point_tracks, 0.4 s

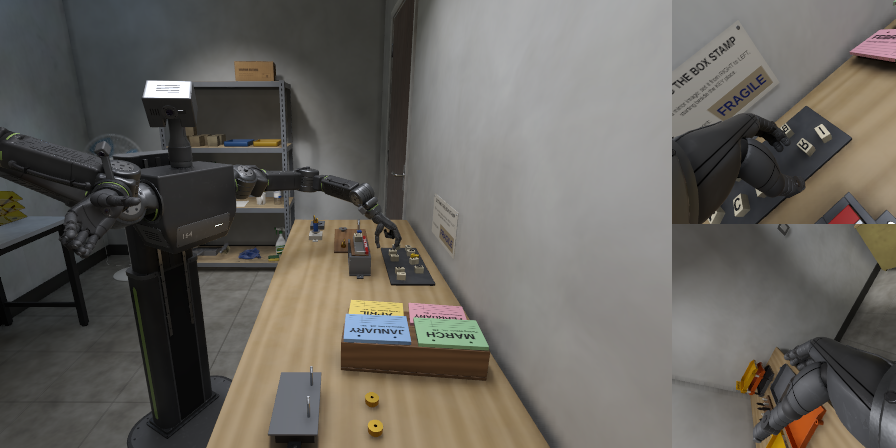R -350 -8 561, 77 17 -61, -59 57 -57, 81, tips 13 -10 103, 18 89 104, 3 90 105, -11 90 102, -24 88 86. L 180 77 1318, -4 99 15, -99 -5 12, 43, tips 13 -12 105, 20 -67 106, 6 -67 105, -8 -34 56, -18 -33 50. Base. Camera 566, 0 -96 -29
0: (76.4, 206.4, 0.634)
1: (133.3, 200.2, 0.589)
2: (70.3, 237.7, 0.532)
3: (0.013, -0.010, 0.103)
4: (0.018, 0.089, 0.104)
5: (0.003, 0.090, 0.105)
6: (-0.011, 0.090, 0.102)
7: (-0.024, 0.088, 0.086)
10: (387.5, 211.2, 1.300)
11: (376.7, 244.1, 1.322)
12: (394.5, 245.2, 1.315)
13: (0.013, -0.012, 0.105)
14: (0.020, -0.067, 0.106)
15: (0.006, -0.067, 0.105)
16: (-0.008, -0.034, 0.056)
17: (-0.018, -0.033, 0.050)
base: (0.000, 0.000, 0.000)

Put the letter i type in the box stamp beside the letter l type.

10: (403.6, 225.3, 1.274)
11: (392.1, 259.4, 1.279)
12: (410.6, 260.9, 1.267)
14: (0.020, -0.066, 0.105)
16: (-0.008, -0.034, 0.055)
